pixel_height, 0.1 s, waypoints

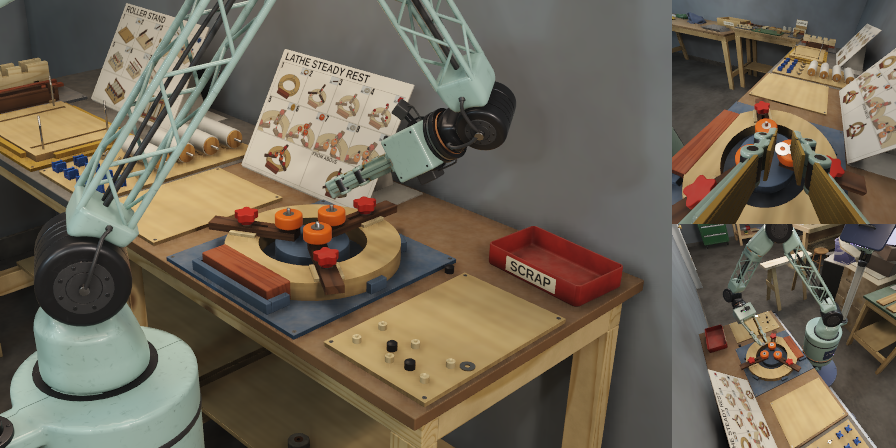R 11 669 1586, -68 55 48, 58 0 81, 24. Camera 827, 0 43 90, 100 1 0

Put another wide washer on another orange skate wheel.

R338180155501494501499
